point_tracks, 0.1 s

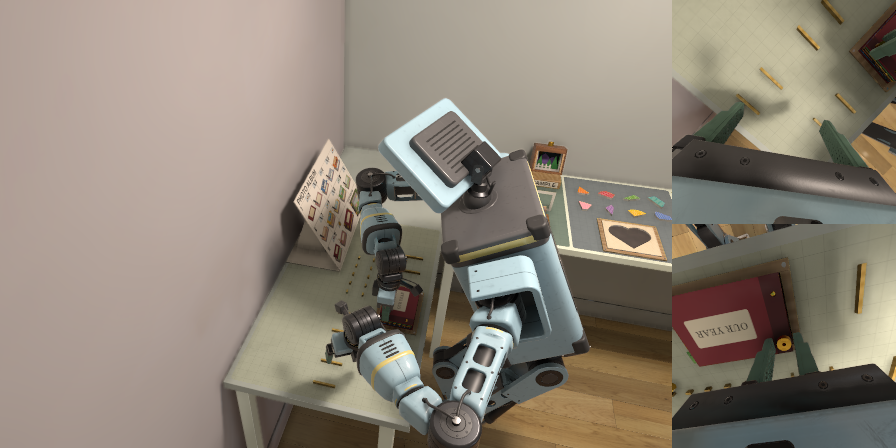R 152 267 1575, 0 79 61, -24 59 -77, 27. L 38 340 1370, -10 53 84, 97 -15 21, 106. Base. Camera 1222, 0 -79 -61
0: (387.9, 283.1, 1.502)
1: (386.7, 306.3, 1.593)
2: (384.1, 317.6, 1.557)
10: (355.6, 337.2, 1.269)
11: (372.5, 348.2, 1.383)
12: (326.1, 358.2, 1.356)
base: (0.000, 0.000, 0.000)

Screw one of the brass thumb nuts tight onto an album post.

0: (387.8, 283.0, 1.501)
1: (383.1, 306.2, 1.593)
2: (387.8, 317.5, 1.557)
10: (355.6, 337.1, 1.269)
11: (372.5, 348.2, 1.383)
12: (326.1, 358.1, 1.356)
